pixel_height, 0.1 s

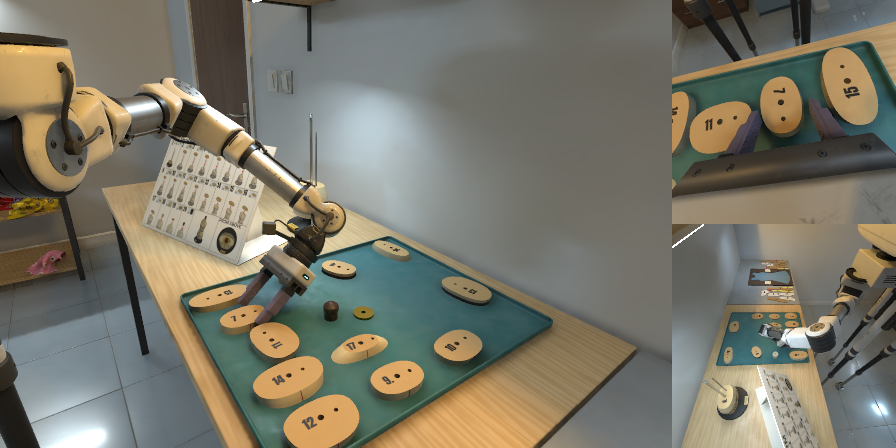R -148 424 616, -61 64 -46, -60 0 80, 67. Base. Camera 447, 1 37 93, 100 -2 0

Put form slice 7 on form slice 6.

R245311022500500500500 B500500500
